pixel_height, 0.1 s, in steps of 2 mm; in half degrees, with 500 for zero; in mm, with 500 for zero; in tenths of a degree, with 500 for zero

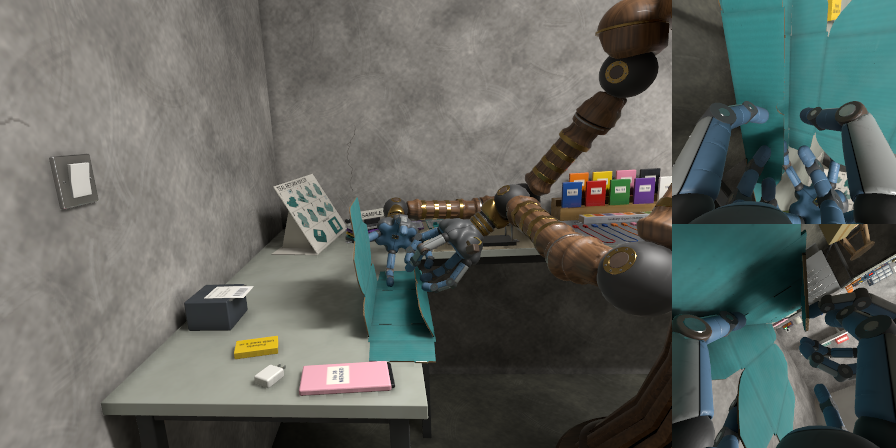R 140 347 1103, -14 30 -94, 21 -92 -32, 150, tips 0 -82 179, 87 0 179, 0 87 179, -88 0 179. L 186 361 1020, -79 61 11, -52 -56 -64, 68, tips 0 44 179, 44 1 179, -1 -43 179, -45 0 179. Base. Camera 1236, -2 21 98, 100 8 0

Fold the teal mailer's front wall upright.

R398262437500498504496t500498500i492500500m500492501r509500501 L417272436500499500501t500500501i500500500m498499501r499500500 B500500500
